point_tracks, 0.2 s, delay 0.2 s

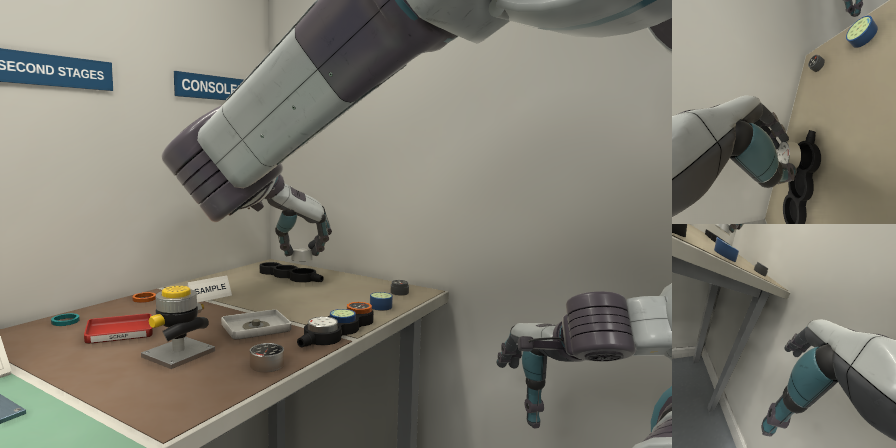R 328 290 960, -9 89 44, -3 -45 89, 119, tips 21 -14 152, 30 130 154, 6 130 155. L -79 56 1254, -8 81 58, -97 8 -24, 39, tips 21 -28 153, 30 -89 155, 5 -86 154. Base. Camera 1184, 1 -99 -16
0: (535.7, 331.4, 0.907)
1: (532.7, 415.1, 0.898)
2: (506.3, 359.3, 1.022)
3: (0.021, -0.014, 0.152)
4: (0.030, 0.130, 0.154)
5: (0.006, 0.130, 0.155)
10: (303.2, 204.3, 1.184)
11: (288.4, 248.0, 1.247)
12: (313.4, 245.7, 1.261)
13: (0.021, -0.028, 0.153)
14: (0.030, -0.089, 0.155)
15: (0.005, -0.086, 0.154)
base: (0.000, 0.000, 0.000)

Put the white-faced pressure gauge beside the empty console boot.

0: (535.5, 331.2, 0.907)
1: (532.5, 414.9, 0.898)
2: (506.3, 359.1, 1.022)
10: (303.0, 207.7, 1.175)
11: (292.5, 248.9, 1.248)
12: (311.4, 246.6, 1.257)
13: (0.023, -0.042, 0.150)
14: (0.029, -0.076, 0.152)
15: (0.006, -0.083, 0.153)
